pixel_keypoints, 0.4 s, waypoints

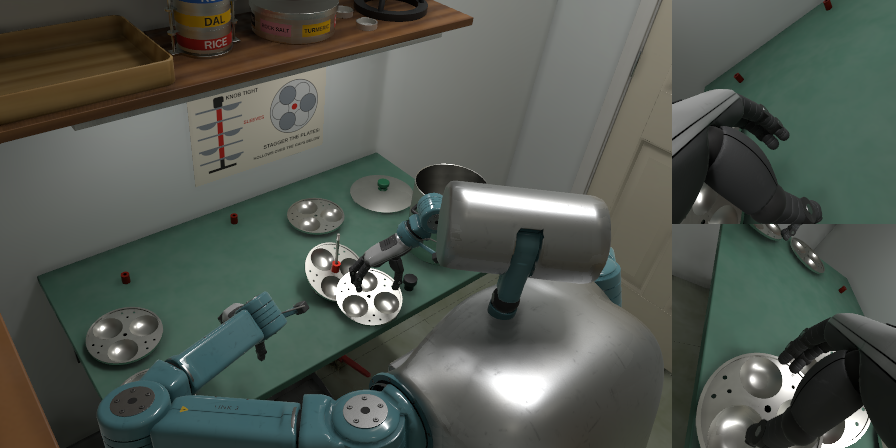R 95 141 1381, -6 79 61, -99 0 -11, 69, tips 15 5 125, 21 89 125, 4 89 125. L -178 239 1218, 5 71 70, 69 48 -54, 70, tips 15 -4 124, 21 -89 125, 4 -89 125. Base. Camera 1042, 6 -78 -62

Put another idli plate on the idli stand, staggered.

R543537504558593507518598502t500500500i500500500m500500500 L402620500424692501399656499t500500500i500500500m500500500 B500500500
